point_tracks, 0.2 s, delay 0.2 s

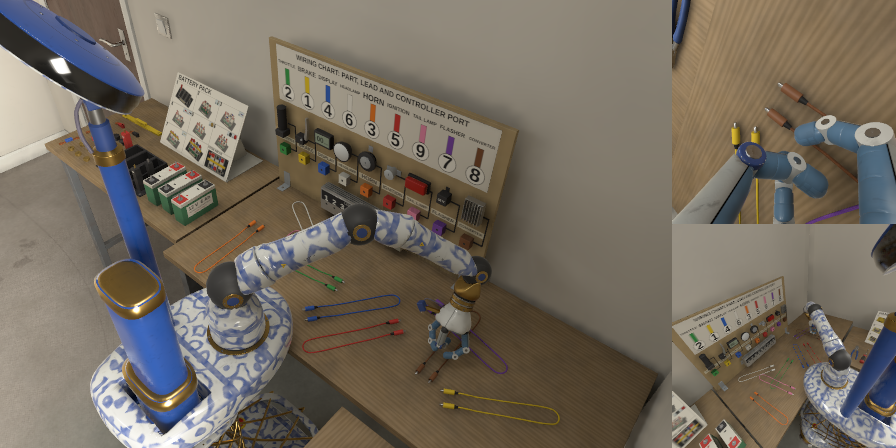R 266 341 1397, -32 90 30, 57 -7 82, 28, tips 0 27 103, 17 10 132, -17 10 133. Base. Camera 1236, 1 -75 -66
0: (454.8, 314.9, 1.360)
1: (433.1, 356.3, 1.377)
2: (440.8, 351.4, 1.416)
3: (0.000, 0.027, 0.103)
4: (0.017, 0.010, 0.132)
5: (-0.017, 0.010, 0.133)
base: (0.000, 0.000, 0.000)

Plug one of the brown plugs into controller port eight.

0: (442.4, 321.1, 1.379)
1: (421.6, 362.4, 1.393)
2: (429.4, 357.2, 1.434)
3: (0.000, 0.028, 0.103)
5: (-0.017, 0.010, 0.132)
